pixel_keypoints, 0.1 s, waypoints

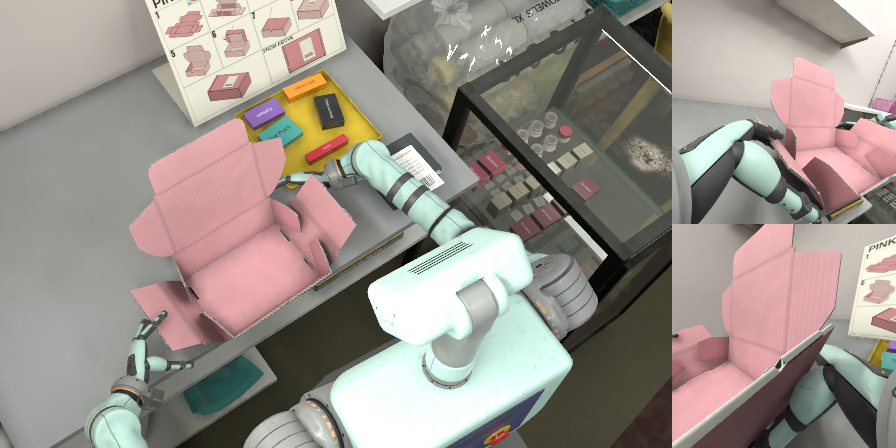R -105 -23 1651, -48 87 11, -86 -49 12, 81, tips 12 -21 98, 17 98 99, 4 98 100. L -289 210 1453, 67 -21 71, 52 81 -25, 81, tips 13 11 103, 19 -92 103, 1 -89 105. Base. Camera 2340, 7 -48 -87

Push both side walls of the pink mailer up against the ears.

R473405500468499498425467498t501499500i500501499m500501499 L291702496358704501331632498t500502499i498497498m504493498 B500500500
